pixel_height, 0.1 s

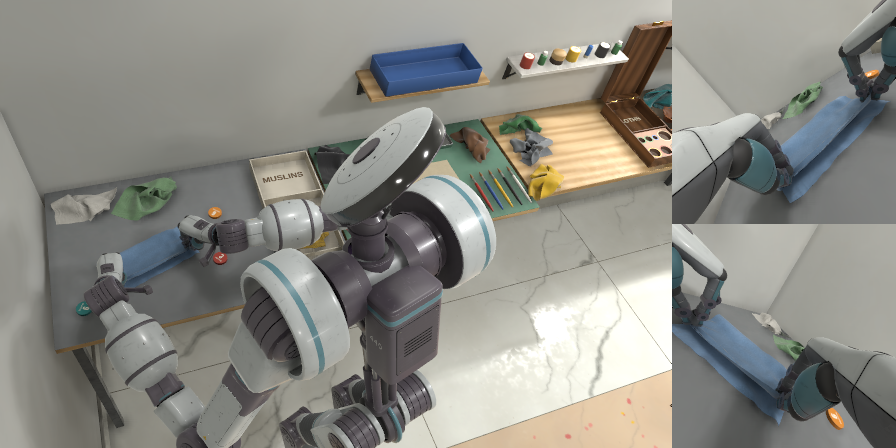R -295 1495 1053, -20 96 17, -74 -26 62, 0, tips 21 53 152, 30 65 156, 6 55 151. L -482 1495 912, -9 97 24, 36 25 -90, 0, tips 20 -53 153, 29 -63 155, 6 -64 154. Base. Camera 1531, 8 78 61, 99 -10 0

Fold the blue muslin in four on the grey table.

R191244037500500500500t502505496i499497497m500510501 L118280036500500500500t503494495i500500498m500496498 B500500500
